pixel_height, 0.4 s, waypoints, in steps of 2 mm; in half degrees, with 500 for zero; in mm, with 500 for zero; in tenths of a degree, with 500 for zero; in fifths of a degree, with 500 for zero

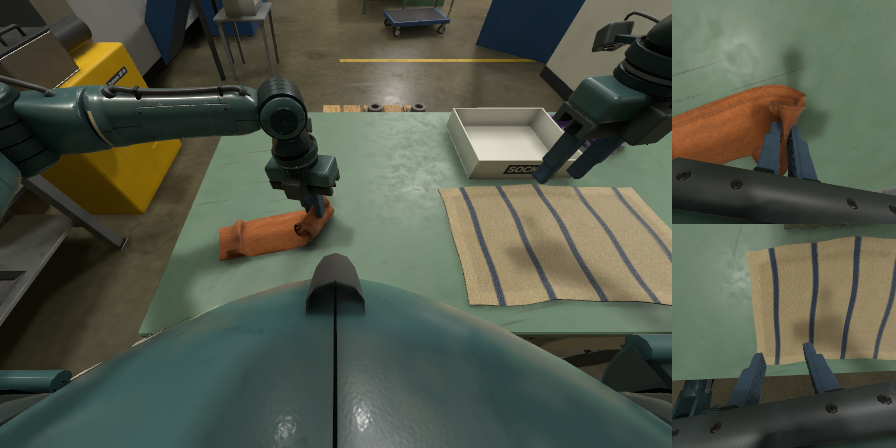R 317 247 269, 0 100 1, 98 0 17, 45. L -41 390 313, 15 99 -3, 94 -15 -30, 10. Base. Head 0 54. Camera 1267, 0 81 58, 100 0 0

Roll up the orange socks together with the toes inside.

R561170510 L297210437494461455495 B500500500
